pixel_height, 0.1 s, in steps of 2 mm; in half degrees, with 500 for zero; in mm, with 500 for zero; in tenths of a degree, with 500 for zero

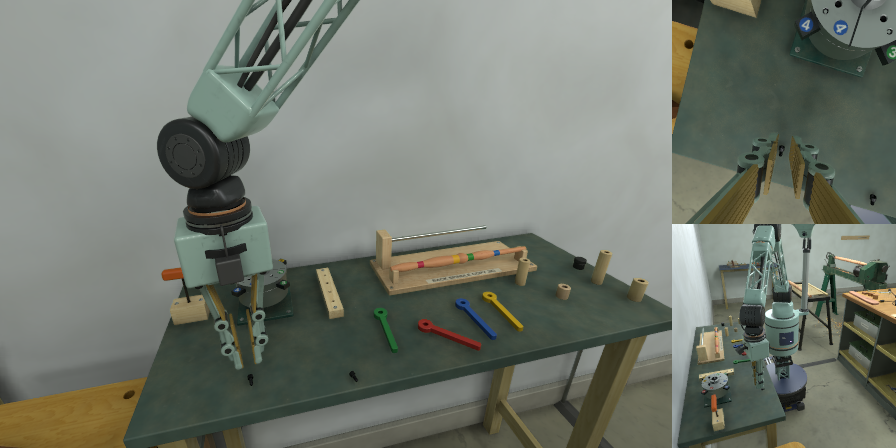R -171 410 420, 0 100 0, 93 0 36, 19. Base. Camera 1325, -2 40 92, 100 4 0

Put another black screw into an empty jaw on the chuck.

R245349457 B500500500
